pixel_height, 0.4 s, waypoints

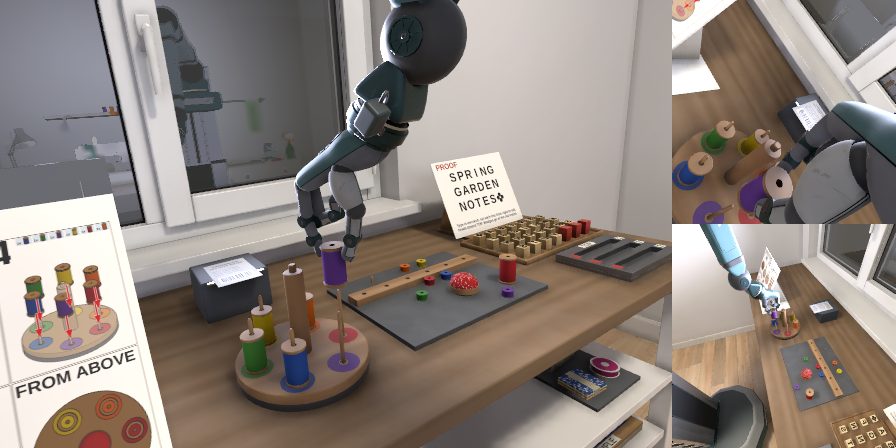R -16 146 442, 0 100 0, -81 0 59, 14, tips 15 27 124, 15 66 125, 6 45 63. Base. Camera 323, -2 26 97, 100 9 0

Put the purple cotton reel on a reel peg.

R336288124500500500486t501511497i501489497m500500500 B500500500
